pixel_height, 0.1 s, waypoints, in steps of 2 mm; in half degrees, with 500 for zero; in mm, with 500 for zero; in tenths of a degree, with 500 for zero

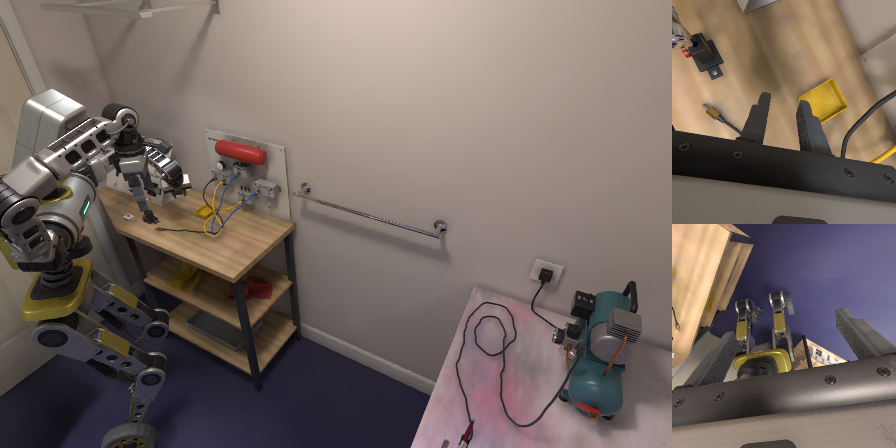R -508 526 897, 0 100 0, 28 0 -96, 110. L -683 857 1465, -22 83 52, 92 0 39, 31. Base. Camera 1784, -1 57 82, 100 1 0

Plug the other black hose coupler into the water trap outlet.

R145194629 L171199453499458500500 B500500500
